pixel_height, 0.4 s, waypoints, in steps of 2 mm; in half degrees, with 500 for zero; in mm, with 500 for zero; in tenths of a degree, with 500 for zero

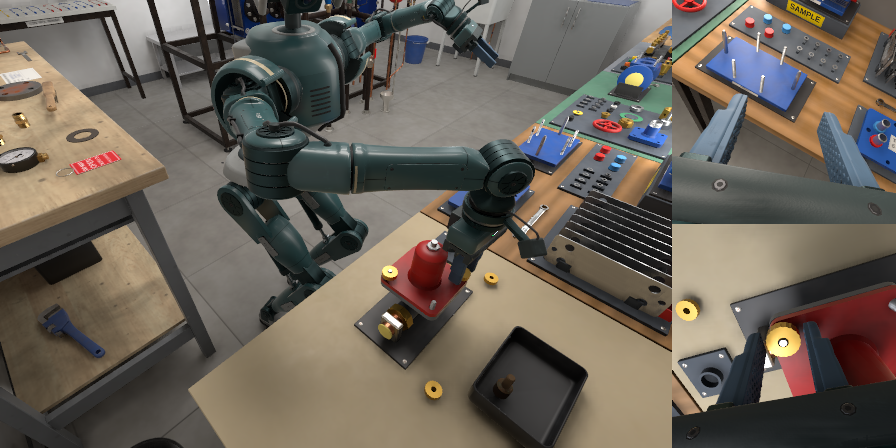R 226 457 389, 1 100 0, -76 1 -65, 33. L 458 308 1065, 76 55 -35, -42 1 -91, 60. Base. Camera 1354, 1 67 74, 100 -1 0

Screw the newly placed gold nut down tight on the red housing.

R462269449499388500500 L491058523 B500500500
